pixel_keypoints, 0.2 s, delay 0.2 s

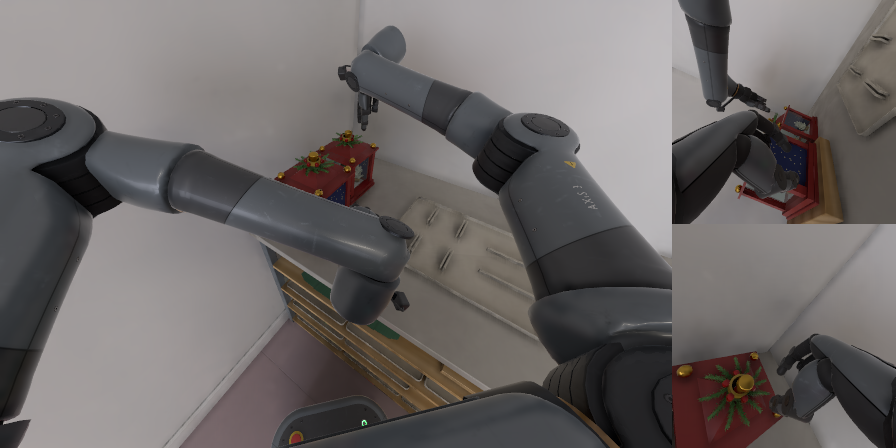R 85 -316 692, -2 66 75, 2 -75 66, 18, tips 16 23 124, 26 70 125, 6 44 70, -13 40 63. L 34 18 503, -29 11 95, -39 90 -22, 17, tips 17 -23 124, 25 -69 125, 6 -44 75, -13 -40 67. Base. Camera 521, 0 -69 -72

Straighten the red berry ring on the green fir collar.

R521276488519350482517340494t500492500i500508500m500499504r500500503 L538502501511519502516501499t500500499i500500500m500500500r500501500 B500500500
